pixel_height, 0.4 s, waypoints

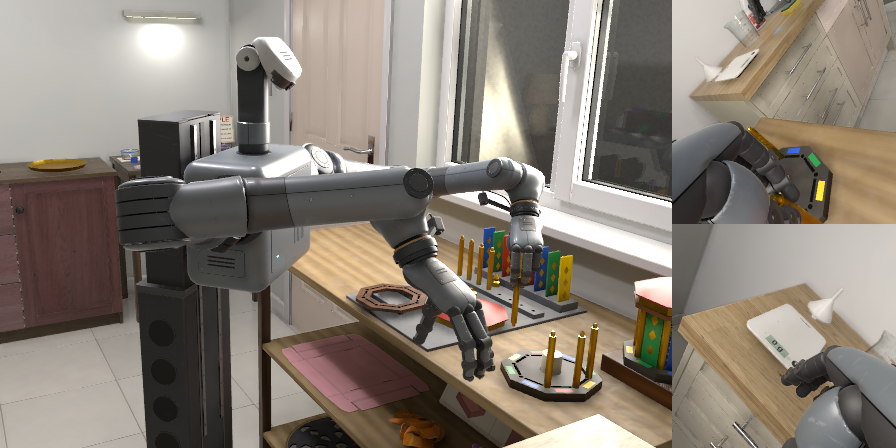R 174 439 909, 0 100 0, 66 0 -75, 96, tips 17 -13 122, 29 106 123, 6 107 125, -18 107 121. L 397 503 1391, 0 100 -2, 8 2 100, 3, tips 16 -38 123, 24 -57 125, 6 -57 124, -14 -42 56. Base. Camera 665, 1 27 96, 100 -2 0

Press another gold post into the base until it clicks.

R450349226 L523301158499500500497t502485495i499509497m500507497r500500500 B500500500
